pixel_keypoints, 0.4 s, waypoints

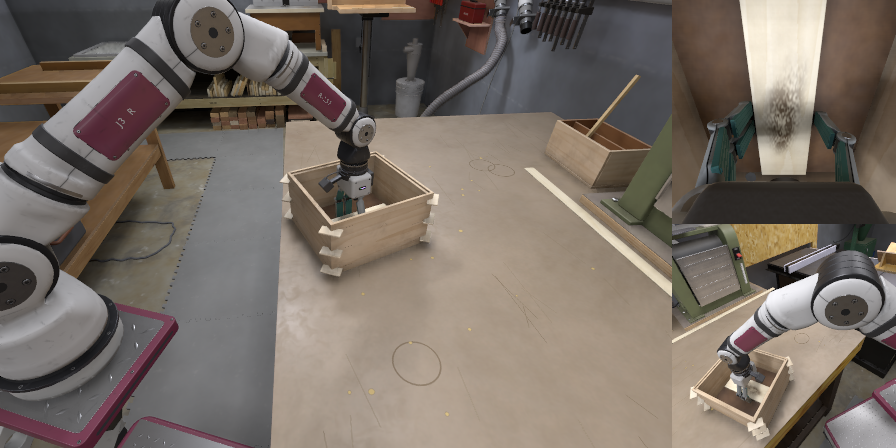R 41 -8 878, 0 80 61, 45 54 -71, 78. Camera 1430, 0 -79 -61

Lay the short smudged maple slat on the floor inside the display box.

R516428494505474497526507490
